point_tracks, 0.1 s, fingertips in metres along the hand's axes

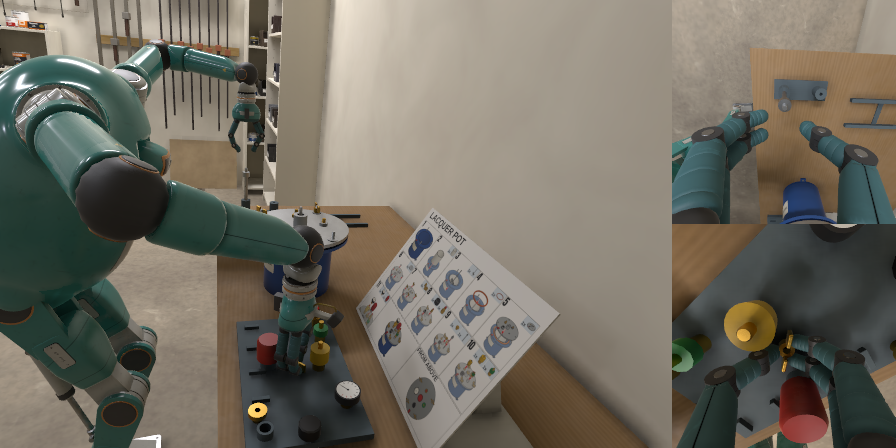R -75 255 787, -8 93 36, -34 32 -89, 9, tips 0 -12 144, 12 15 146, -12 12 145. L -304 -259 1429, -9 93 37, 97 -1 26, 34, tips 0 26 145, 12 -25 147, -12 -25 146. Base. Camera 561, 9 -93 -37
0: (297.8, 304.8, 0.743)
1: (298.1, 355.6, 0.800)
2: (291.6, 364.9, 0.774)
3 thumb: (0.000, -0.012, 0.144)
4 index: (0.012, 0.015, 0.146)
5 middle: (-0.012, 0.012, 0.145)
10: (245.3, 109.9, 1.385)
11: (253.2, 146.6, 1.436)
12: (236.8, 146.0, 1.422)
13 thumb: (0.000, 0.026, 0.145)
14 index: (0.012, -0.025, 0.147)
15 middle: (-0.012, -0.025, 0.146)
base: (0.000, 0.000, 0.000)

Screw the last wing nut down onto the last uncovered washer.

0: (297.8, 304.7, 0.743)
1: (297.1, 356.8, 0.796)
2: (292.5, 363.3, 0.778)
3 thumb: (0.000, -0.009, 0.143)
4 index: (0.012, 0.009, 0.144)
5 middle: (-0.012, 0.011, 0.145)
10: (245.2, 110.0, 1.385)
11: (253.1, 146.6, 1.436)
12: (236.8, 146.1, 1.422)
13 thumb: (0.000, 0.026, 0.146)
14 index: (0.012, -0.025, 0.146)
